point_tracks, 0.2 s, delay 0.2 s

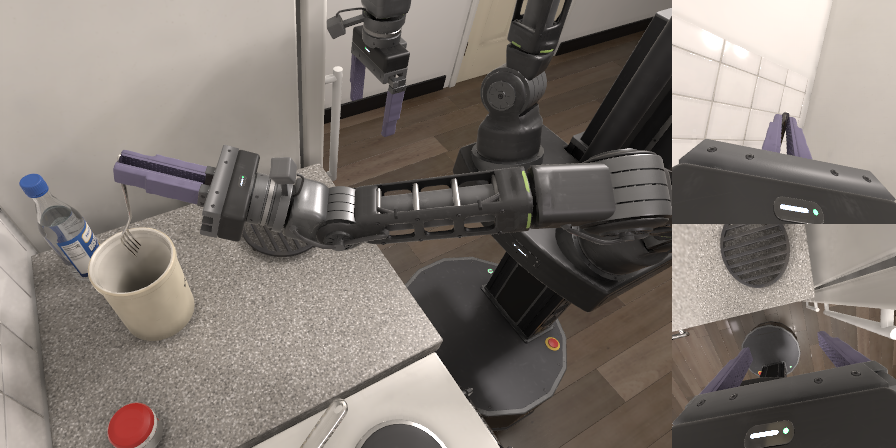R 69 -217 842, -4 63 78, -46 -70 54, 110. L -243 -66 516, -95 -23 -21, 5 -77 63, 11. Camera 722, 4 -63 -78
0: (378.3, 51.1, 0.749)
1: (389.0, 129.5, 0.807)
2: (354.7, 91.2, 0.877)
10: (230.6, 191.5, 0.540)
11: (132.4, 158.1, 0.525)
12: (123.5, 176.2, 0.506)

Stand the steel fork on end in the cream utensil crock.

0: (378.5, 51.1, 0.749)
1: (389.0, 129.5, 0.807)
2: (354.7, 91.2, 0.877)
10: (232.2, 201.1, 0.555)
11: (135.3, 171.8, 0.536)
12: (129.7, 183.6, 0.524)
